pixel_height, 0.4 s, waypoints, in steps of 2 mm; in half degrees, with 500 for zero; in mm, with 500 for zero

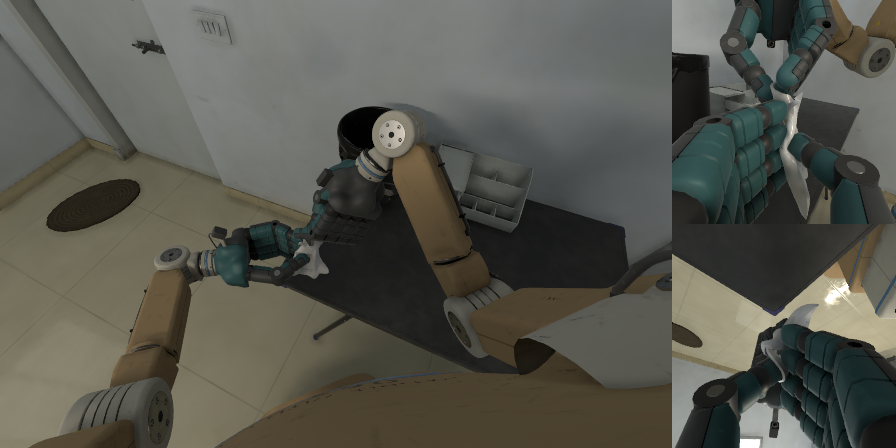R -37 524 363, -54 83 -14, 27 1 -96, 0, tips 0 -13 180, 43 7 184, 14 7 184, -14 7 184, -43 7 184. L -88 589 342, 99 1 14, 14 -7 -99, 0, tips 0 18 181, 43 -7 184, 14 -7 184, -14 -7 184, -43 -7 184. Camera 1488, 0 81 59, 100 0 0

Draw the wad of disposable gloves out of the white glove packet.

R319226485500500500500t500527485i500488494m500488494r500488494l500488494 L296252449500500500500t500471485i500514494m500514494r500514494l500514494
